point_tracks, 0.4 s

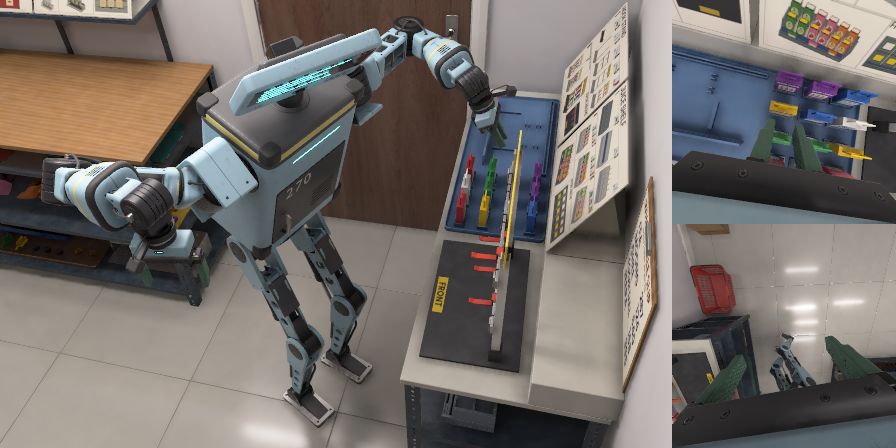R -319 111 1377, 9 71 70, -99 -1 14, 110. L 479 -244 1989, 52 69 50, -28 69 -66, 26. Base. Camera 1448, -10 -71 -70
0: (159.4, 236.9, 1.293)
1: (206.9, 279.1, 1.368)
2: (144.6, 278.0, 1.386)
10: (483.7, 106.5, 1.929)
11: (499.9, 143.6, 1.974)
12: (501.8, 133.9, 2.005)
base: (0.000, 0.000, 0.000)

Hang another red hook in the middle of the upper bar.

0: (159.3, 236.9, 1.293)
1: (206.8, 279.1, 1.368)
2: (144.5, 277.9, 1.386)
10: (479.4, 93.4, 2.019)
11: (495.0, 129.0, 2.065)
12: (496.8, 119.8, 2.095)
